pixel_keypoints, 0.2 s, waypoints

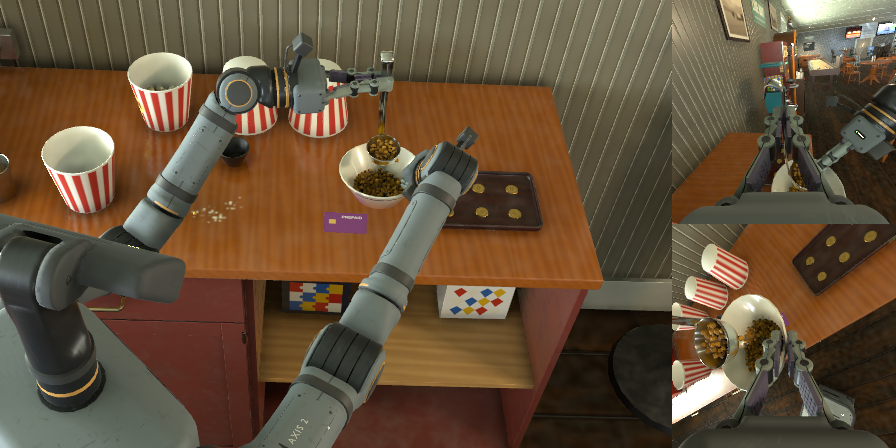R 132 -65 1399, -13 5 99, 72 69 6, 7. L 72 -228 1310, 99 -9 13, 15 79 -60, 2. Camera 2125, 4 -67 -74

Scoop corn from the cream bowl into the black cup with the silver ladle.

R593430499571435499580448499 L466289501541287503539276500
